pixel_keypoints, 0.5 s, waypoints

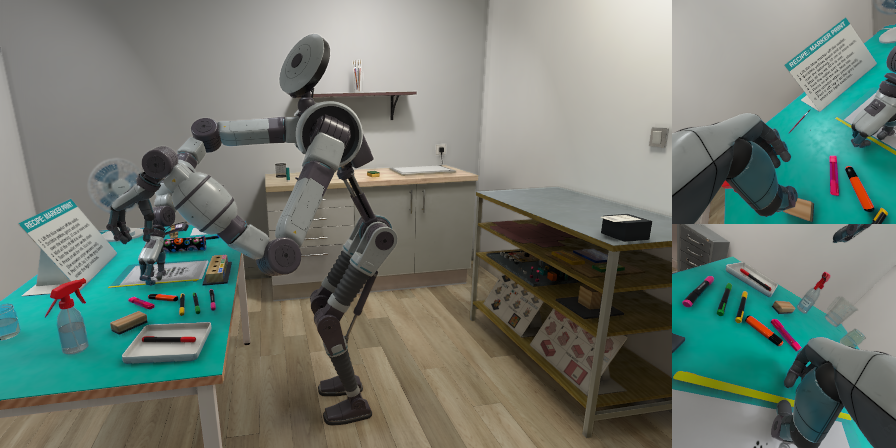R -668 216 1606, 1 97 25, -15 25 -96, 12, tips 24 35 133, 26 81 135, 9 54 93. L -602 37 1307, 4 96 26, 100 -3 -2, 40, tips 21 -28 153, 34 -88 154, 9 -89 154. Base. Camera 619, -3 -96 -26

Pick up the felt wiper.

R313535481320578484313585477t500500500i500501500m500500500 L294459500310516500291517500
